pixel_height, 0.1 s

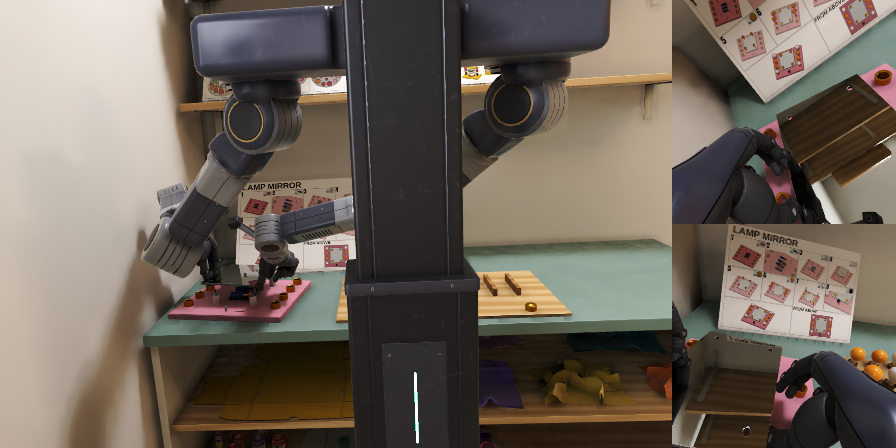R -195 393 1252, -36 88 31, 41 -15 90, 40, tips 16 19 124, 24 73 125, 6 74 125, -10 41 66, -22 39 60. L -350 386 1303, 8 99 -13, -8 -13 -99, 33, tips 13 -24 123, 22 -73 125, 6 -73 125, -10 -41 61, -21 -40 55. Base. Camera 460, -1 20 98, 100 6 0

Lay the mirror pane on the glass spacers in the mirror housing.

R266283059503498498499t500501500i501500500m500500500r500500500l500500500 L212279061501499496504t502504501i501499500m500500500r500500501l500501502 B500500500
